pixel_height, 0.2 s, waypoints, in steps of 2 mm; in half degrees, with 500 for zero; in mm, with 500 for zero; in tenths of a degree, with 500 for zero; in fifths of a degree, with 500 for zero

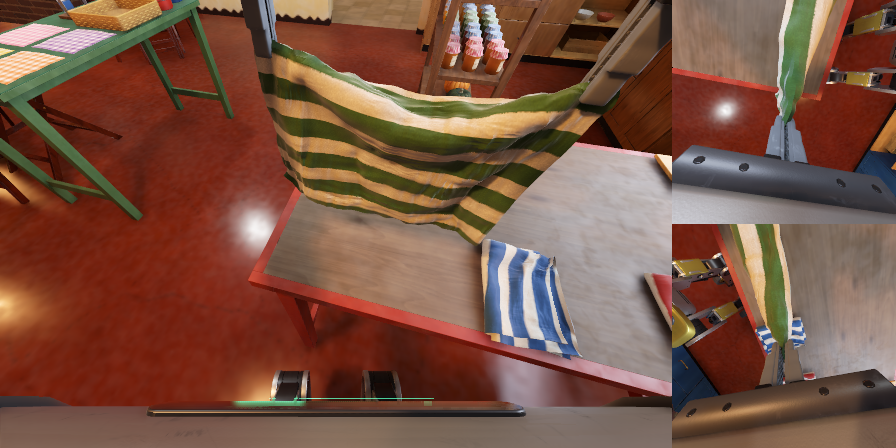R 244 112 238, 0 100 0, 31 0 95, 5. L -83 113 343, 0 100 0, -30 0 -95, 2. Base. Head 0 54. Camera 1254, 0 81 58, 100 0 0

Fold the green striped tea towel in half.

R576080571500495500502 L247042571500496500498 B500500479 E500499
